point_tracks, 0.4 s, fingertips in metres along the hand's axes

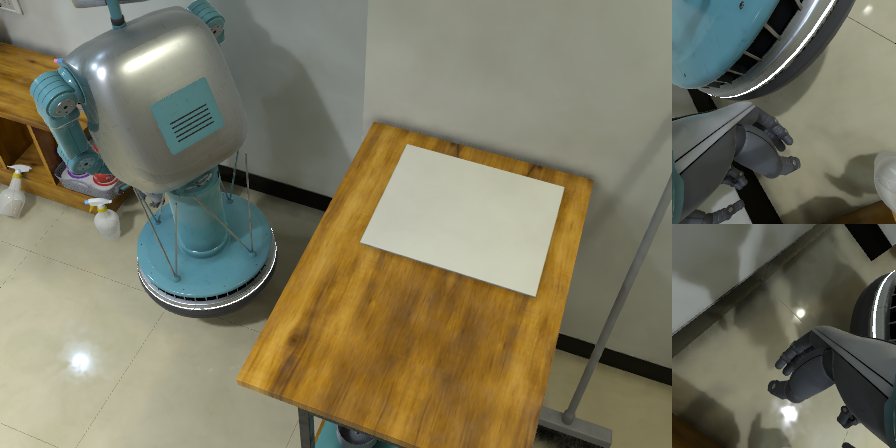R -620 -202 2719, -49 40 77, 79 57 22, 20, tips 15 29 124, 21 64 126, 4 64 125. L -681 -85 2620, -42 23 88, -83 -48 -27, 20, tips 15 -29 125, 21 -64 126, 4 -64 125. Base. Camera 2151, 0 -64 -77
0: (180.7, 154.3, 2.626)
1: (165.7, 166.2, 2.714)
2: (174.7, 172.4, 2.723)
3 thumb: (0.015, 0.029, 0.124)
4 index: (0.021, 0.064, 0.126)
5 middle: (0.004, 0.064, 0.125)
10: (153.8, 190.8, 2.515)
11: (142.2, 196.9, 2.615)
12: (152.2, 202.3, 2.626)
13 thumb: (0.015, -0.029, 0.125)
14 index: (0.021, -0.064, 0.126)
15 middle: (0.004, -0.064, 0.125)
base: (0.000, 0.000, 0.000)

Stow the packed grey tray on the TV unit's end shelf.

done
